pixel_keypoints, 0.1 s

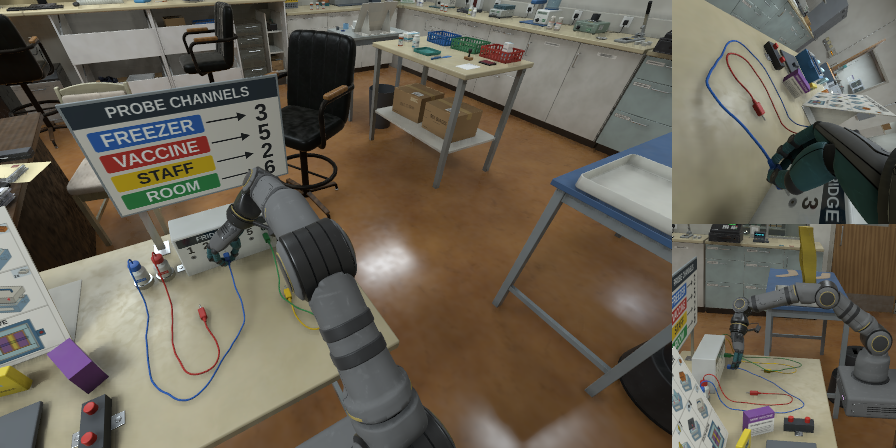R -261 84 745, -14 62 77, -81 38 -45, 7, tips 13 28 104, 20 47 105, 5 49 105. Base. Camera 621, 0 -75 -66

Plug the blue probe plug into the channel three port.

R383501513394544507386550512t501515495i499494497m500493497 B500500500
